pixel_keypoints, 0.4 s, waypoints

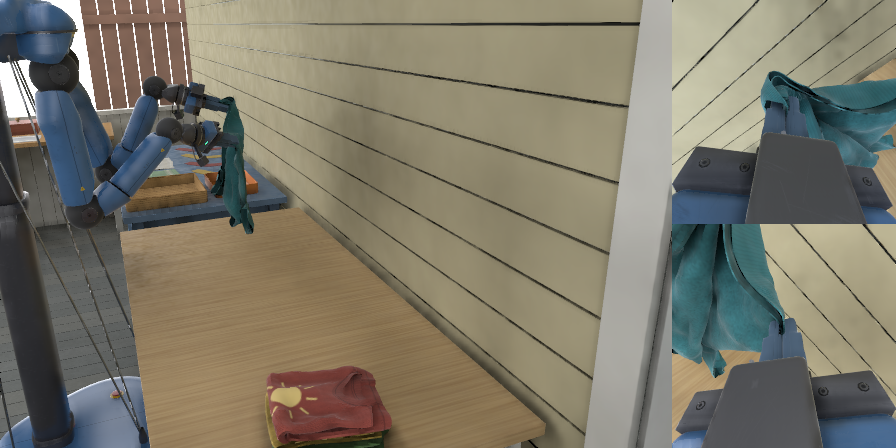R -321 -257 1860, 68 4 73, 62 -55 -55, 5. L -370 -388 1976, 92 20 33, -3 88 -47, 5. Base. Camera 753, -3 -94 -33

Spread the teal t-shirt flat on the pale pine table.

R367349487401367482403361486 L355305499390326503390320499 B500500500
